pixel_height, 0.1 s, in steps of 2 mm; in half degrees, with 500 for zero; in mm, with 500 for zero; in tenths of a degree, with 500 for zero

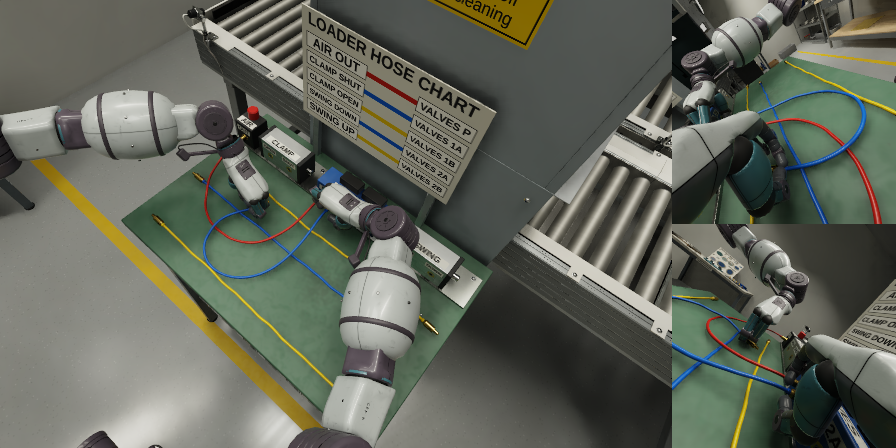R 23 854 537, -22 91 36, -64 -41 65, 8, tips 24 38 133, 26 79 135, 9 54 93. L -168 885 557, 0 100 0, -73 0 68, 0, tips 21 -47 133, 29 -64 136, 9 -56 78. Base. Camera 1746, 5 86 51, 100 -6 0

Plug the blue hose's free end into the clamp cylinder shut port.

R325211446t500500500i500500500m500500500 L252208429500500500500t504490496i501510493m500501502 B500500500
